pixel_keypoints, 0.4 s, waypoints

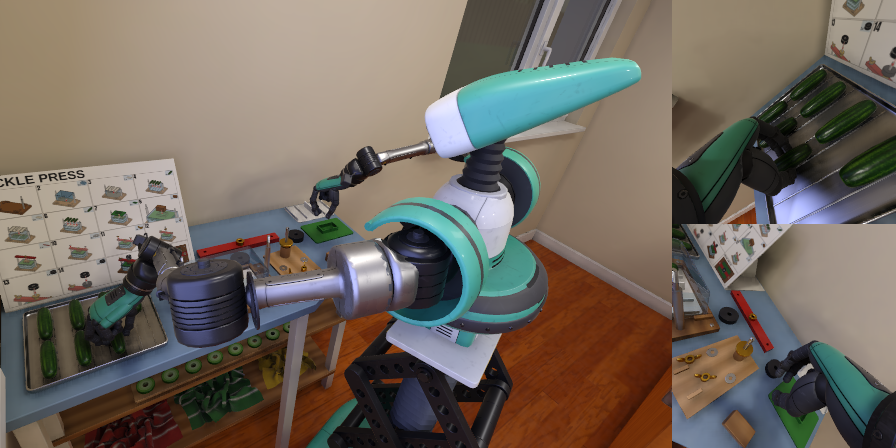R -39 -34 1132, -15 84 52, -89 -34 30, 18, tips 15 30 125, 24 63 125, 6 63 126, -10 40 66, -21 39 60. L -476 238 813, -15 85 51, 81 -20 56, 22, tips 15 -28 124, 24 -65 126, 6 -65 125, -10 -40 59, -21 -40 54. Base. Camera 718, 15 -84 -52

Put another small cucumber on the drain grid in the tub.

R492428500493486499480478501t500499500m500501500r500500500l500500500 L268575470285638468270645477t501491498i499506499m500505498r500500499l500499498 B500500500
